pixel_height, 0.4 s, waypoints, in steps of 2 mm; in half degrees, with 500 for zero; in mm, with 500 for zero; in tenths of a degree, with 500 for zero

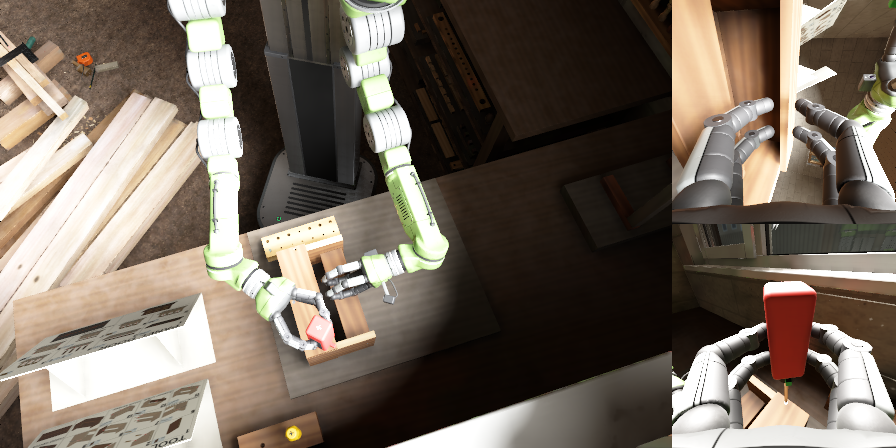R -56 1079 207, 80 12 -59, -59 -3 -81, 35, tips 19 -22 144, 18 29 147, -18 29 147, -18 -22 144. L -36 1232 343, -93 24 -30, -23 -97 -6, 23, tips 19 19 147, 18 -20 146, -18 -19 146, -18 19 147. Base. Camera 2208, -2 92 38, 100 2 0

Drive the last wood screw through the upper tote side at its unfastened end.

R319332555505502502485t499537480i500445464m500445465r500547470 L330288487500500500499t500500500i500500500m500500500r500500500 B500500500
